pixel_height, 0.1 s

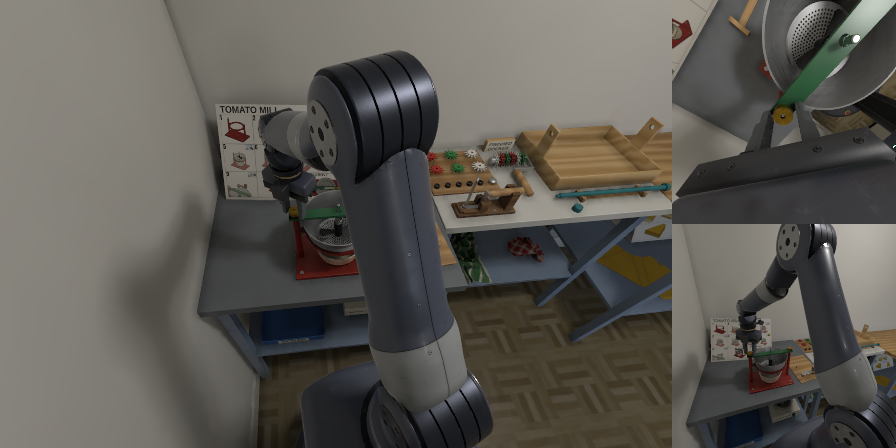R -100 568 502, 1 100 0, 88 -1 -48, 34. Base. Head -12 51. Camera 777, 0 78 63, 100 0 0

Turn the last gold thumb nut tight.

R293210209500440500500 B500500500 E501500
